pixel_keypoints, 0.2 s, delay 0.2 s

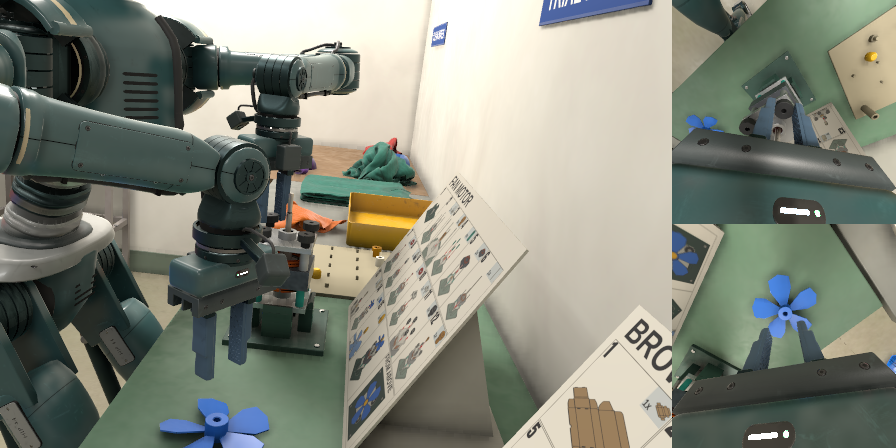R -124 146 642, -10 96 28, -60 16 -78, 36. L -102 -17 926, -10 96 27, 76 -10 65, 25. Base. Camera 421, 11 -96 -27

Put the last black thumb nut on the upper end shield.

R391543500 L440370500440485485427483516 B500500500
